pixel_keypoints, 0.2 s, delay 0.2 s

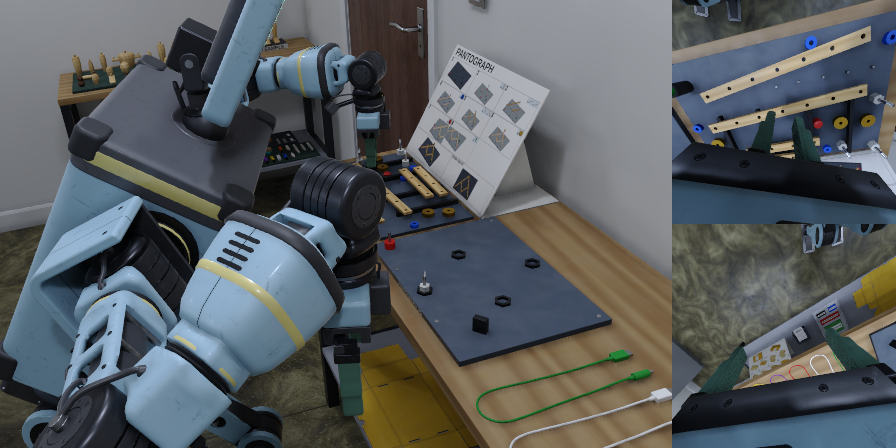R 19 157 783, 8 88 47, 3 -48 88, 110. L 82 -149 1630, 7 88 48, 12 -48 87, 25. Base. Camera 744, -8 -87 -48

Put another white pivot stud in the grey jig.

R508573500 L523308553525373551527384552 B500500500
